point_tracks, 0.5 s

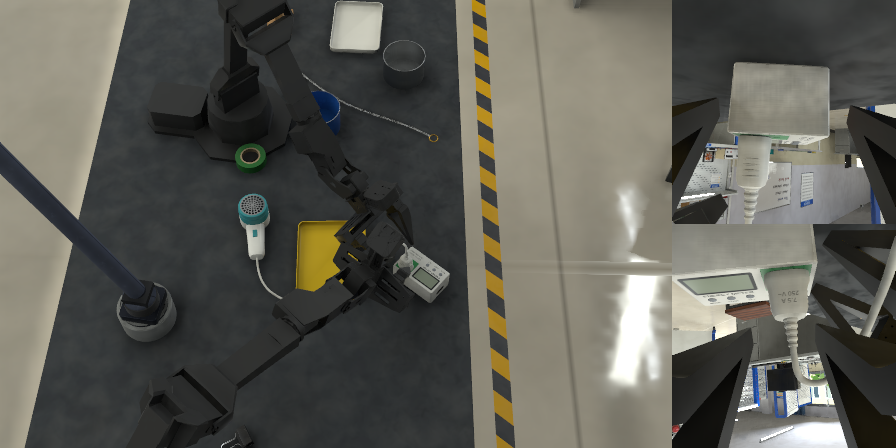R 111 70 1569, 54 -22 81, -75 -57 35, 32. L 115 50 1646, 61 77 21, 67 -63 38, 66. Camera 1454, -3 -54 -84
0: (362.7, 280.8, 1.472)
1: (409.2, 271.3, 1.560)
2: (386.4, 254.1, 1.578)
10: (358.0, 200.2, 1.621)
11: (411.7, 235.4, 1.662)
12: (381.9, 265.3, 1.629)

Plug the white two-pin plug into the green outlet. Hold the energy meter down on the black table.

0: (347.1, 284.8, 1.424)
1: (395.9, 275.0, 1.512)
2: (372.7, 257.2, 1.530)
10: (352.0, 165.3, 1.615)
11: (409.2, 197.2, 1.653)
12: (382.5, 228.3, 1.617)
